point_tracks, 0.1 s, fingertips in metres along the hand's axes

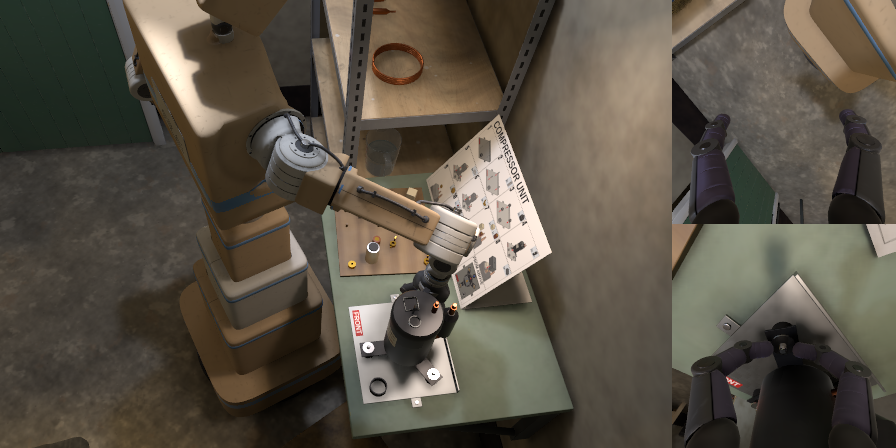R 209 220 1481, -15 64 75, 79 54 -29, 20, tips 0 -20 130, 0 17 130. L -385 -182 1939, -1 47 88, -26 85 -46, 126, tips 0 74 146, 0 -73 147. Base. Camera 2181, 4 -55 -84
0: (431.3, 283.6, 1.391)
1: (411.5, 306.0, 1.487)
2: (424.7, 315.2, 1.475)
3 thumb: (0.000, -0.020, 0.130)
4 index: (0.000, 0.017, 0.130)
10: (211.7, 146.4, 1.833)
11: (210.2, 186.0, 1.905)
12: (225.8, 150.2, 1.972)
13 thumb: (0.000, 0.074, 0.146)
14 index: (0.000, -0.073, 0.147)
base: (0.000, 0.000, 0.000)

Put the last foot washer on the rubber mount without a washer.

0: (431.5, 283.3, 1.389)
1: (410.4, 304.8, 1.486)
2: (426.3, 315.8, 1.472)
3 thumb: (0.000, -0.025, 0.130)
4 index: (0.000, 0.022, 0.130)
13 thumb: (0.000, 0.075, 0.146)
14 index: (0.000, -0.074, 0.147)
